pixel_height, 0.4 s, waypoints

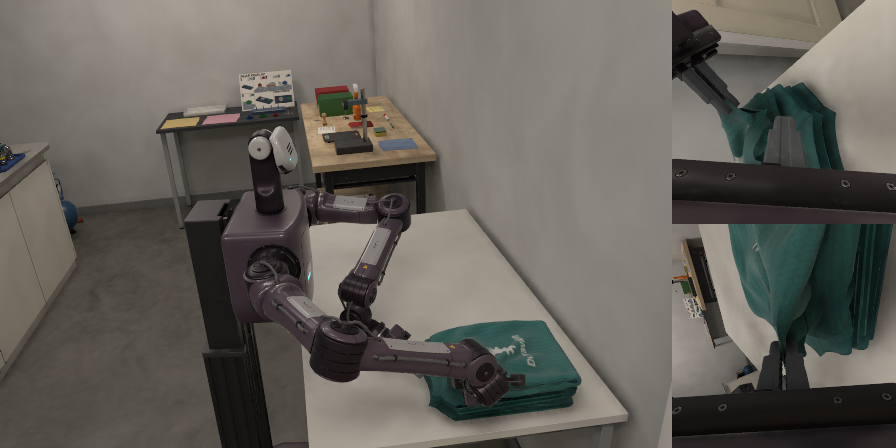R 232 913 1098, -8 53 84, 5 85 -53, 4. L 138 940 1144, 72 56 -42, -48 83 28, 0. Base. Camera 1048, -3 41 91, 100 7 0

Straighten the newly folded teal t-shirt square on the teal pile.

R460375130499500500496 L419371108501500500500 B500500500
